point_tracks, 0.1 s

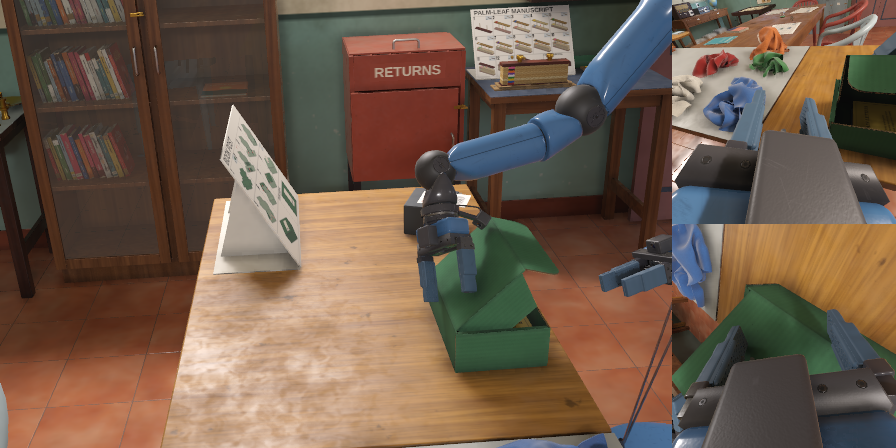R 200 118 1392, 8 97 -24, -53 24 81, 94. L 448 94 1243, -90 30 -31, -34 -6 94, 42. Base. Camera 788, -4 -91 -41
0: (440.5, 224.0, 1.421)
1: (469.5, 283.8, 1.345)
2: (428.1, 295.1, 1.438)
10: (676.1, 259.1, 1.280)
11: (604.8, 280.0, 1.272)
12: (631.7, 285.4, 1.214)
base: (0.000, 0.000, 0.000)

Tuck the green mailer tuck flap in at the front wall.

0: (440.7, 224.2, 1.421)
1: (469.7, 284.0, 1.346)
2: (428.2, 295.2, 1.438)
10: (677.8, 242.4, 1.277)
11: (607.7, 272.3, 1.277)
12: (630.0, 269.2, 1.216)
